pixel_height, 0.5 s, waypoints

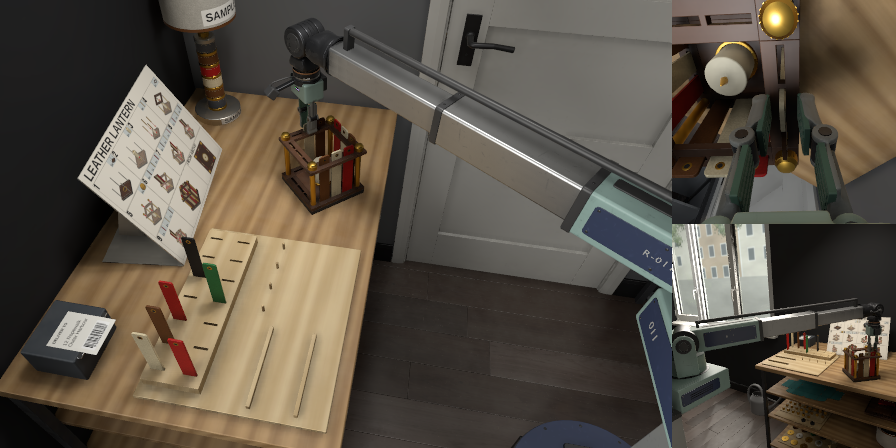R -62 758 1035, 0 100 -1, -53 1 85, 22. Base. Camera 917, 1 74 68, 100 -1 0

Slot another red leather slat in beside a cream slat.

R290125207501513500500 B500500500
